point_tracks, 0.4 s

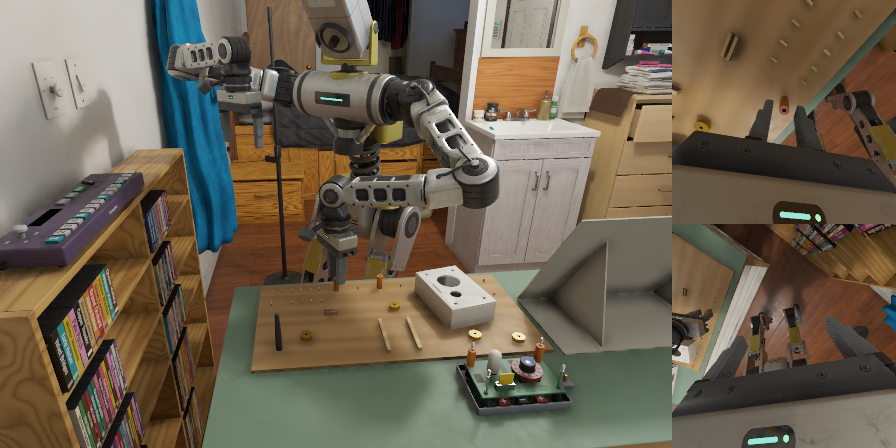R -234 -211 1091, 1 92 40, -78 -25 58, 110. L 2 121 1024, 1 92 40, -47 -35 81, 30. Base. Camera 569, 0 -92 -40
0: (237.1, 89.2, 1.043)
1: (259.2, 142.6, 1.053)
2: (225.4, 135.6, 1.129)
10: (335.2, 227.8, 0.976)
11: (330.8, 269.7, 1.044)
12: (340.7, 279.2, 1.003)
base: (0.000, 0.000, 0.000)

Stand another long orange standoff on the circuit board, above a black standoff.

10: (335.2, 230.8, 0.979)
11: (330.7, 272.4, 1.047)
12: (340.6, 282.0, 1.006)
